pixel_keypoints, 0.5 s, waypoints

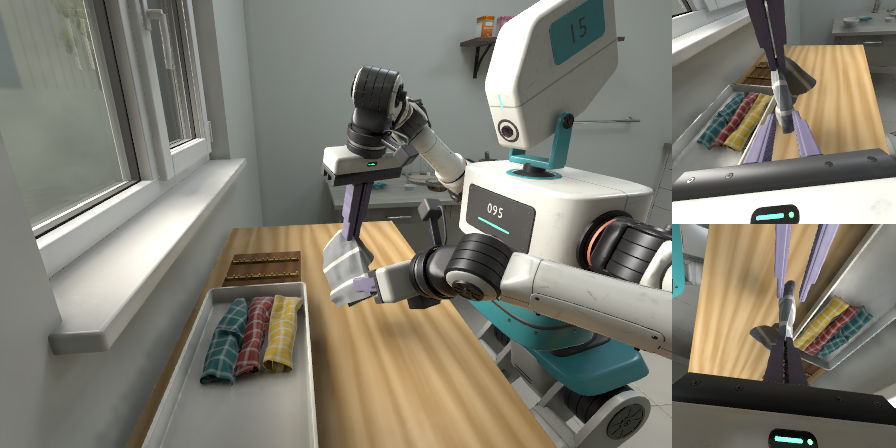R 28 14 670, -12 81 57, -89 17 -43, 3. L 60 103 636, -39 21 89, 89 -17 43, 30. Base. Camera 485, -1 -94 -34

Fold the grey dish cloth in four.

R524425500518508498509512502 L566578524540581520517591520 B500500500
